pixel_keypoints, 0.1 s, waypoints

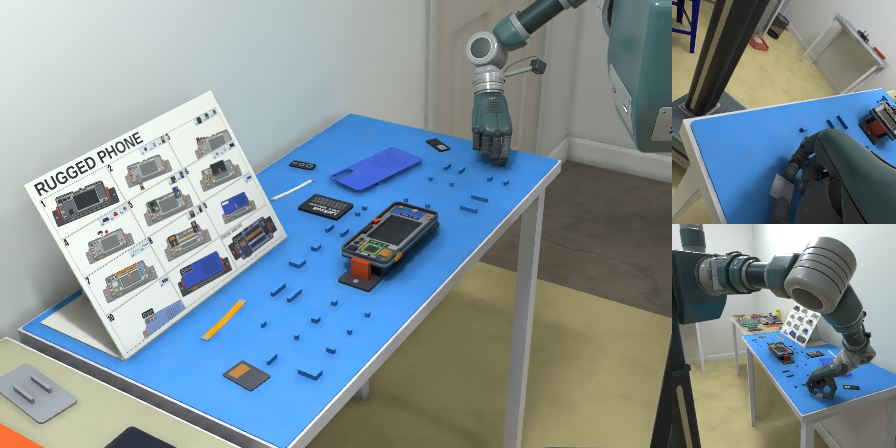R 323 -122 1789, 4 88 48, 0 48 -88, 9, tips 18 29 106, 18 64 107, 6 44 70, -10 40 62, -21 40 56. Base. Camera 799, -3 -86 -50

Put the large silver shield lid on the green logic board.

R663325501659405498661412502t500502499i501495498m500500497r500500497l500500498 B500499500
